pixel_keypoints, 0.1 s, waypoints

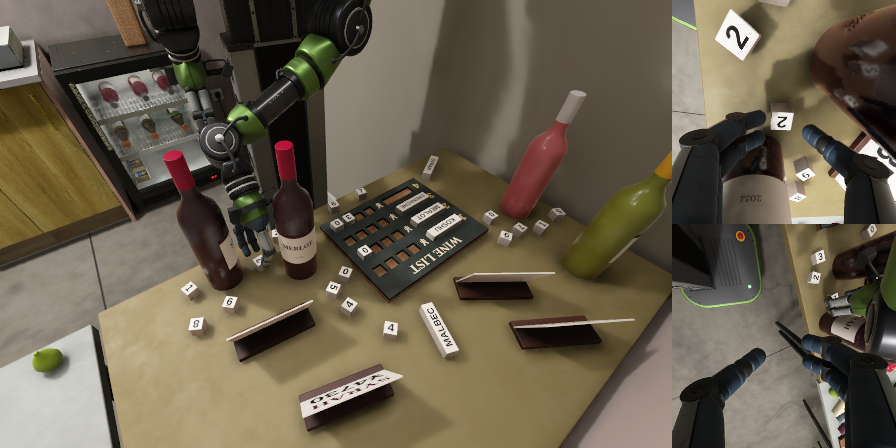R -280 -204 682, 13 88 47, 38 39 -84, 37, tips 0 -28 146, 12 26 146, -12 26 146. L -169 66 670, -1 82 58, 68 43 -59, 37, tips 0 27 145, 12 -26 146, -12 -27 146. Base. Camera 1389, -1 -70 -72

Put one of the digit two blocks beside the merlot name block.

R354272500373358504374364496t500500500i500501500m500501500 L416483524431562519416541523t500501500i500500500m500499500 B500500500
